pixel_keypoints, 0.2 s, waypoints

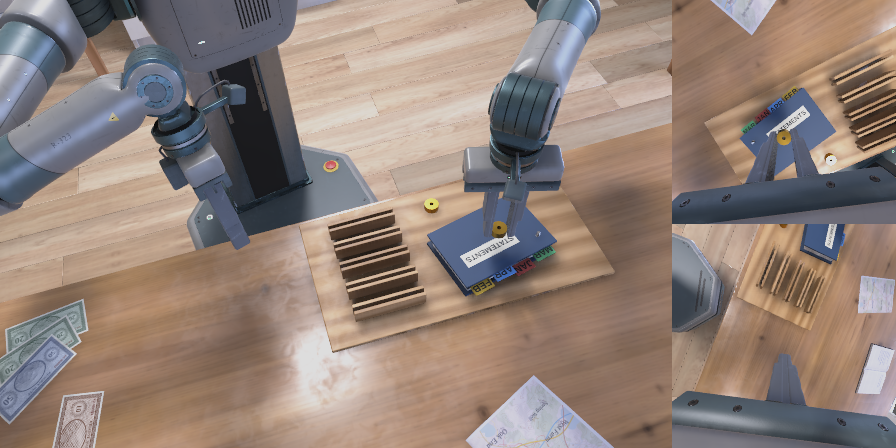R -143 20 852, 29 75 60, 42 46 -78, 0. L 260 5 926, 11 58 81, -99 1 12, 24. Base. Camera 868, -11 -58 -81

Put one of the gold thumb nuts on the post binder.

R368421500401514500405524500 L705411512681488508704482514 B500500500
